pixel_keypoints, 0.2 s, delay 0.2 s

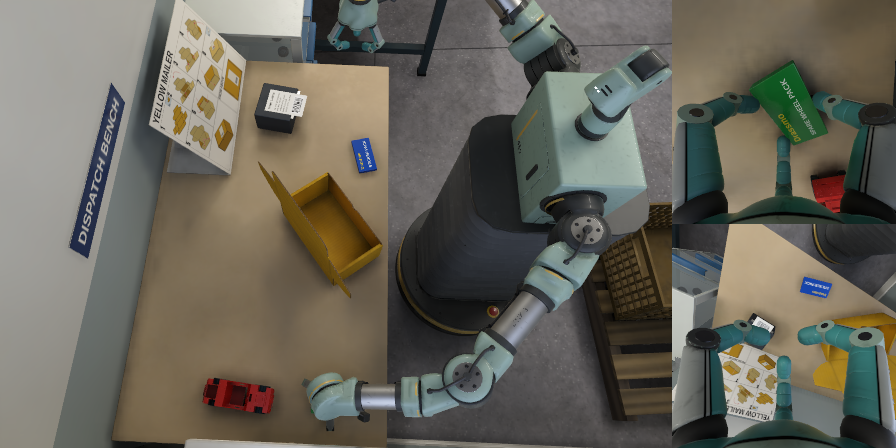R 48 -435 1136, -1 33 95, -10 94 -33, 35, tips 0 -25 132, 22 12 132, -22 13 133. L -16 435 1185, -1 35 94, 3 94 -35, 63, tips 0 43 143, 32 -20 140, -32 -19 139. Base. Camera 1278, 1 -35 -94

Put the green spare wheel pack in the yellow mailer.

R522173500520214501518246499t500499500i500500500m500500500 L492755501493774505492739497t500486500i486509495m513509495 B500500500
